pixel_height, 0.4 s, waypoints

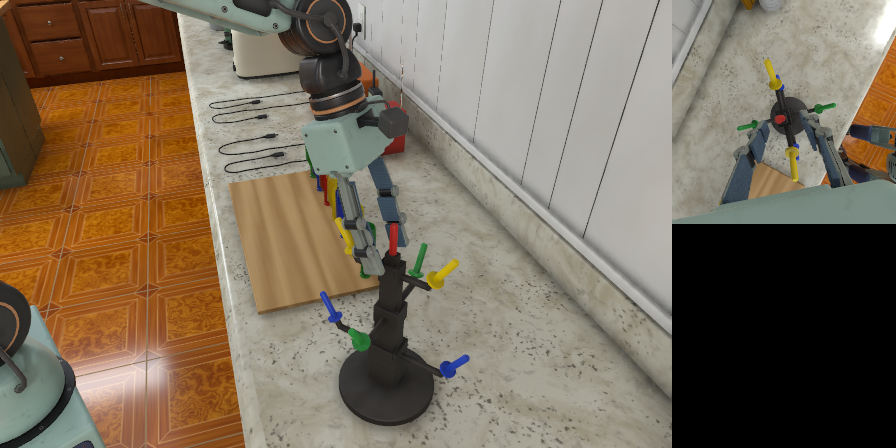R 53 407 523, 29 94 -18, -55 0 -84, 55. Base. Camera 680, -1 58 81, 100 2 0

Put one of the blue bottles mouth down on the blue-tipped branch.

R331171344503467504500 B500500500
